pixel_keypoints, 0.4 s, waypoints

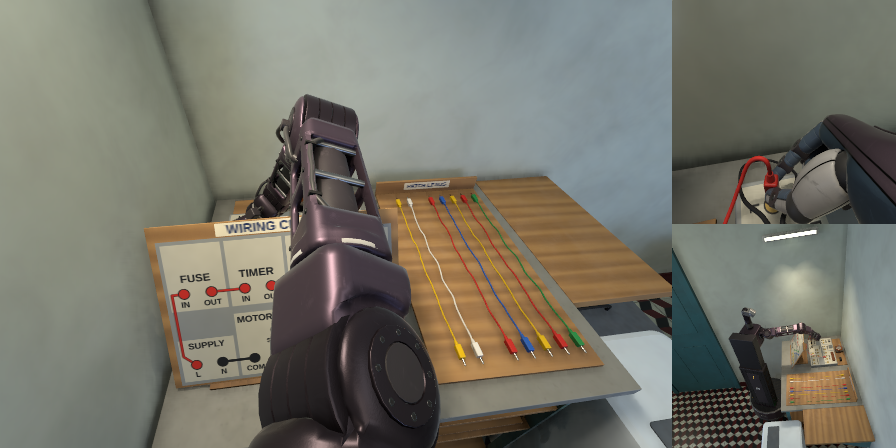R -247 83 693, -23 97 11, -91 -25 34, 1, tips 11 29 104, 15 47 105, 6 38 53, -9 36 47, -18 35 43. Base. Head -80 42. Camera 604, 0 -74 -67

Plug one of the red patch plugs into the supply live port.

R402480509394558511389555507t503513496i501486494r500500500l500500500 B500500500
